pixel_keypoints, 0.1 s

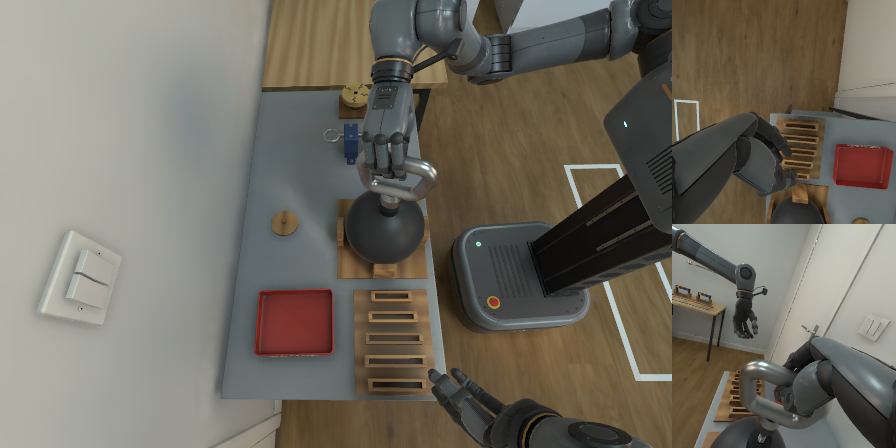R 105 -90 558, 21 74 64, -41 66 -63, 0, tips 17 41 121, 24 55 123, 6 48 120, -13 50 119. L 153 233 482, -53 -32 79, -42 -71 -57, 20, tips 17 -29 124, 25 -65 125, 6 -65 124, -14 -65 121. Camera 774, -4 -42 -91

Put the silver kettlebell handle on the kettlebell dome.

R554323501563417510560428511t504523490i499483493m500495496r500498500 L684845499601730502607746496t500500500i500500500m500500501r500500500
